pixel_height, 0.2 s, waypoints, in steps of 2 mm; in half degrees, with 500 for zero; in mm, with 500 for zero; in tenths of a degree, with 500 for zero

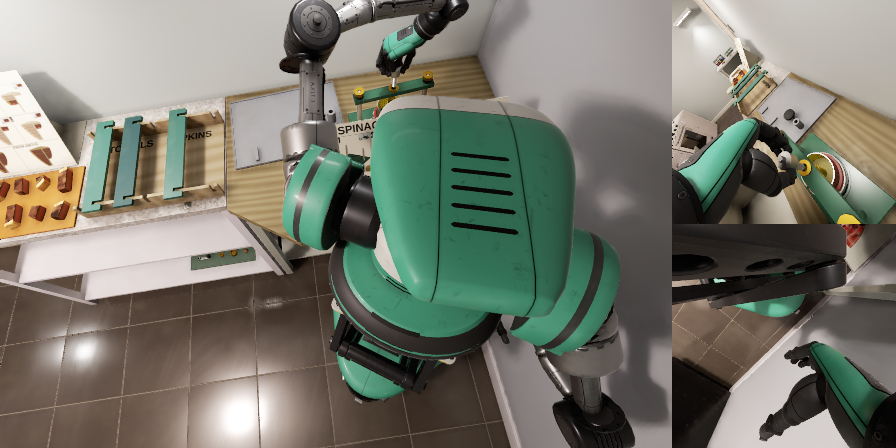R 350 993 107, 24 46 -86, -3 89 46, 96, tips 15 -12 123, 21 106 124, 4 106 125, -13 107 122, -28 104 102. L 105 697 750, 1 100 0, 100 -1 -6, 21, tips 15 -28 124, 24 -64 125, 6 -64 125, -10 -43 56, -22 -42 51. Base. Camera 1778, -7 91 40, 100 8 0

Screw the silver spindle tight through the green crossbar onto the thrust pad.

R494329392 L394069539501500500485t501489497i499506498m501505498r500500500l501500501 B500500500
